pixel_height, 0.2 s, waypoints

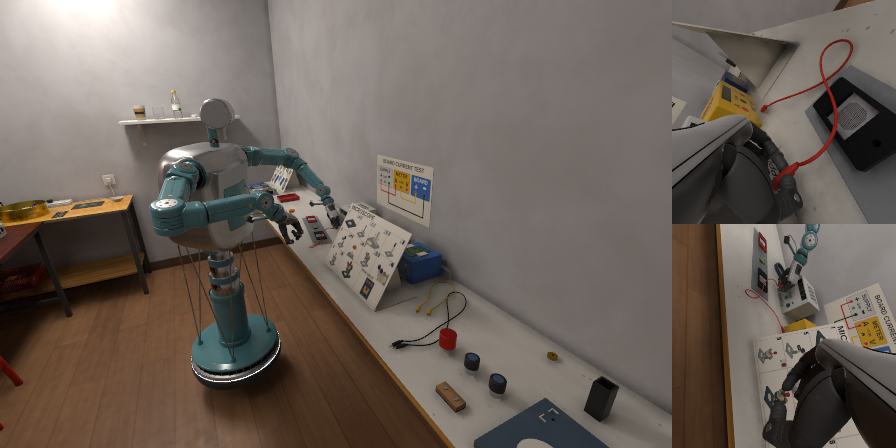R -166 494 1105, 30 94 -16, 46 0 89, 8, tips 17 30 107, 18 63 108, 6 44 74. L -24 664 1655, 18 98 8, -41 0 91, 1, tips 18 -35 106, 19 -56 108, 6 -45 63. Base. Camera 698, -1 36 93, 100 4 0

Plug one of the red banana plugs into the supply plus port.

R295242204500500500499t500500499i500500500m500500499 L335228034499501501499t500496498i501505497m500500499 B500500500
